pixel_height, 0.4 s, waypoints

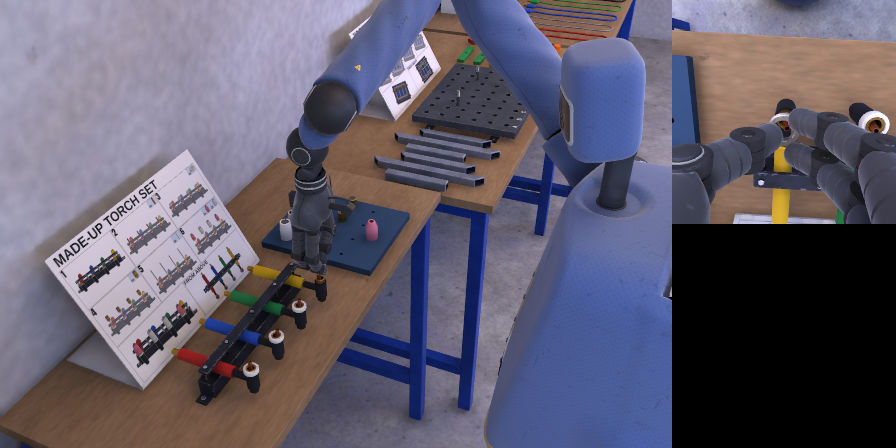R -80 893 1133, 1 100 2, -45 2 -89, 2, tips 0 -12 177, 15 13 179, -15 11 178. Base. Camera 998, -3 58 81, 100 5 0

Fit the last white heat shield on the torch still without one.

R318261100500501500498t500506497i500495498m500495498 B500501500
